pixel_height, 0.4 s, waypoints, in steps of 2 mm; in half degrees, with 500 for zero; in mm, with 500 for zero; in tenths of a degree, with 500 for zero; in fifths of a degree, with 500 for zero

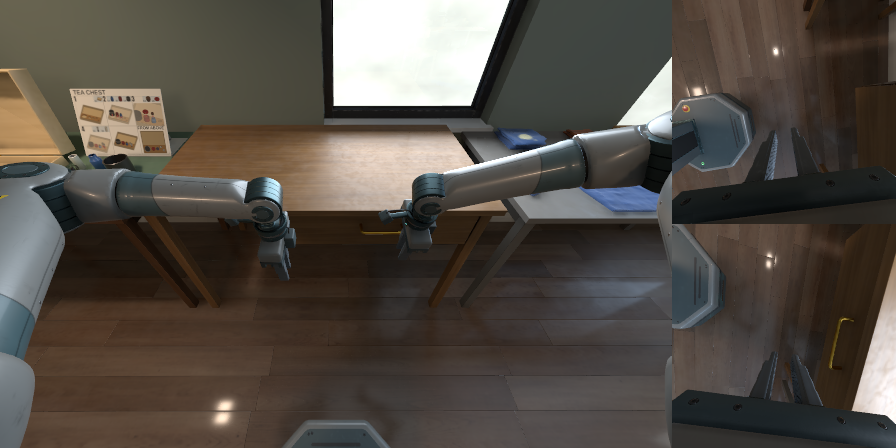R 193 579 460, 0 98 21, 0 -21 98, 25. L -138 572 389, 0 100 5, 0 -5 100, 26. Base. Head 0 45. Camera 1413, 0 71 70, 100 0 0

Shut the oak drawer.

R408264422493500500500 L284270420500500500500 E500499
